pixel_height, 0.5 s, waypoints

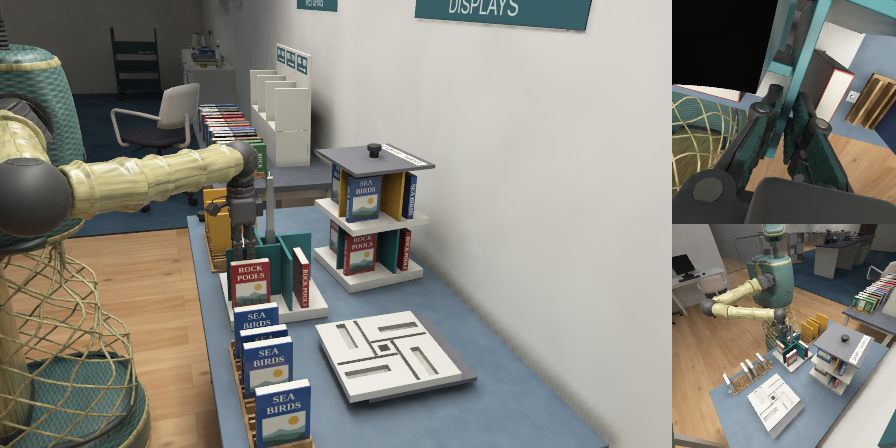R -204 559 1127, 1 100 1, 31 1 -95, 14. Base. Camera 725, 1 39 92, 100 -4 0

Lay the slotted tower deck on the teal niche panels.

R250233226500500500540 B500500500
